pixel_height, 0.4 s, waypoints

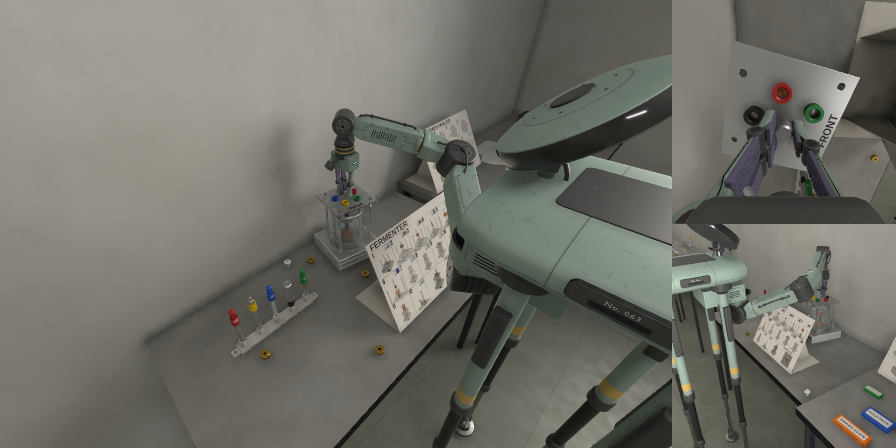R 10 591 954, 0 100 0, 71 0 -70, 20. Base. Camera 862, -3 61 79, 100 4 0

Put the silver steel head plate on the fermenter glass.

R345192261500500500489 B500500500
